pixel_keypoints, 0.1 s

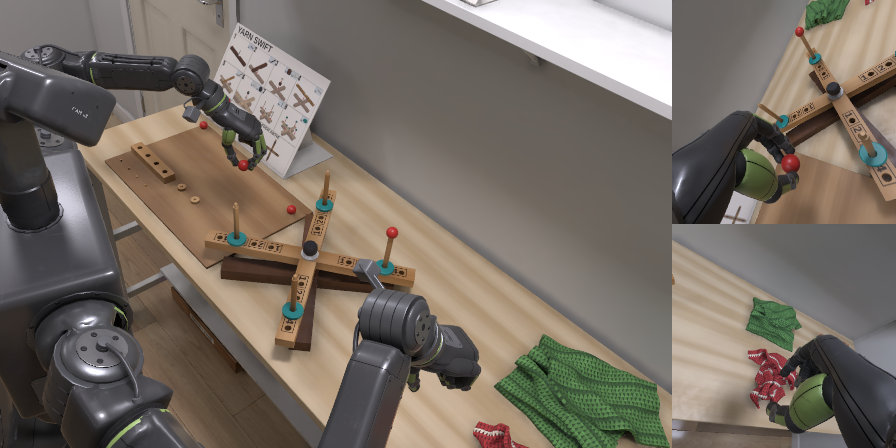R 135 219 824, -10 73 67, 90 -21 37, 22, tips 15 21 124, 15 73 125, 7 44 74, -9 40 66, -21 39 59. L -206 -139 1292, -9 73 68, -100 -8 -5, 17, tips 15 -30 124, 24 -64 126, 6 -61 124, -10 -43 56, -22 -42 51. Base. Camera 1023, 9 -73 -67

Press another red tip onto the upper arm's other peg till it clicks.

R612650500581733501604721499t501500500i500500500m500500500r500500500l500500499 L401345468398413471408416469t502490497i499506498m500502499r500500500l501500501 B500500500
